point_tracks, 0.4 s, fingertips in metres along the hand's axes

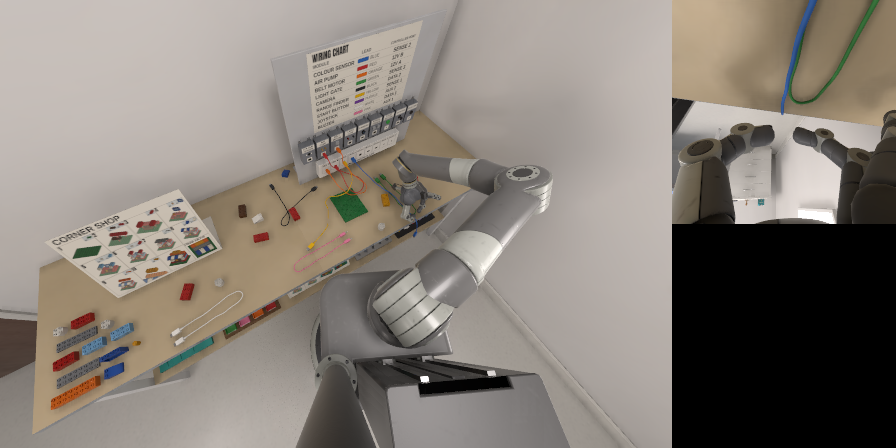R 371 -44 1032, 37 67 64, 72 -64 26, 22, tips 0 -24 158, 30 125 157, 0 21 160, -30 125 157. Base. Head -4 62. Camera 929, 0 -47 -88
0: (411.5, 193.7, 0.955)
1: (412.6, 216.3, 1.026)
2: (418.3, 210.6, 1.037)
3 thumb: (0.000, -0.024, 0.158)
4 index: (0.030, 0.125, 0.157)
5 middle: (0.000, 0.021, 0.160)
6 ring: (-0.030, 0.125, 0.157)
base: (0.000, 0.000, 0.000)
head: (-0.070, 1.081)

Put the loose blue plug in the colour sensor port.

0: (411.3, 198.5, 0.979)
1: (411.9, 220.4, 1.050)
2: (417.8, 215.1, 1.060)
head: (-0.068, 1.081)
